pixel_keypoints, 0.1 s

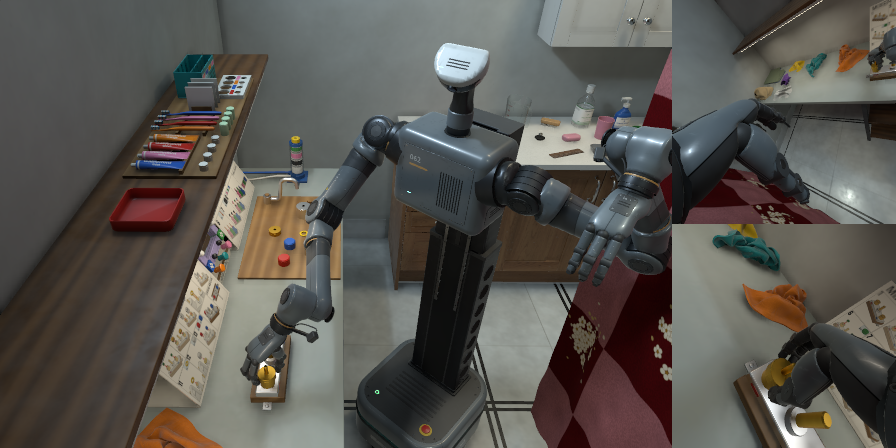R -178 384 1281, 0 80 60, -87 30 -40, 45, tips 17 16 124, 26 78 125, 6 78 125, -13 42 57. L 485 61 947, 0 80 60, 69 -43 58, 96, tips 17 13 122, 29 -106 123, 6 -107 125, -18 -107 121. Base. Camera 1158, 0 -80 -60

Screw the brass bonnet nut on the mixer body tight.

R426673501440706510422734492t500498500i500501500m500502500r500500502 L773469500764526500740568500 B500500500
